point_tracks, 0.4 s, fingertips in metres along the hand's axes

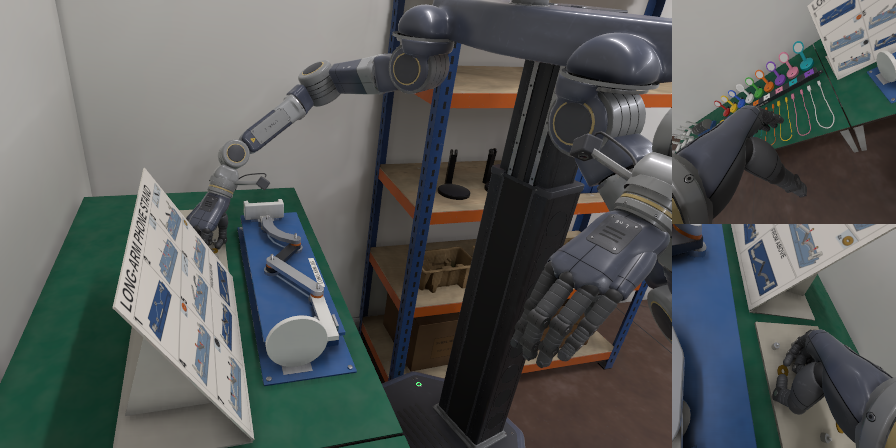R -290 68 1140, -7 88 46, -43 40 -81, 6, tips 17 31 107, 18 60 107, 6 43 74, -10 40 66, -21 39 59. L 249 113 536, -6 88 47, 86 -19 47, 96, tips 15 12 123, 21 -106 124, 4 -106 125, -13 -107 122, -28 -104 102. Base. Camera 613, 6 -88 -47
0: (209.1, 206.2, 1.084)
1: (215.4, 249.5, 1.151)
2: (208.4, 254.4, 1.129)
3 thumb: (0.017, 0.031, 0.107)
4 index: (0.018, 0.060, 0.107)
5 middle: (0.006, 0.043, 0.074)
6 ring: (-0.010, 0.040, 0.066)
7 little: (-0.021, 0.039, 0.059)
10: (592.5, 229.7, 0.480)
11: (591.3, 310.3, 0.563)
12: (523.3, 340.1, 0.509)
13 thumb: (0.015, 0.012, 0.123)
14 index: (0.021, -0.106, 0.124)
15 middle: (0.004, -0.106, 0.125)
16 ring: (-0.013, -0.107, 0.122)
17 little: (-0.028, -0.104, 0.102)
base: (0.000, 0.000, 0.000)

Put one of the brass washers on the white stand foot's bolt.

0: (209.2, 206.6, 1.085)
1: (214.7, 250.4, 1.149)
2: (209.4, 254.2, 1.133)
3 thumb: (0.018, 0.034, 0.105)
4 index: (0.019, 0.057, 0.106)
5 middle: (0.006, 0.043, 0.069)
6 ring: (-0.010, 0.040, 0.061)
7 little: (-0.021, 0.040, 0.055)
10: (592.3, 229.6, 0.480)
11: (591.2, 310.2, 0.563)
12: (523.2, 340.1, 0.509)
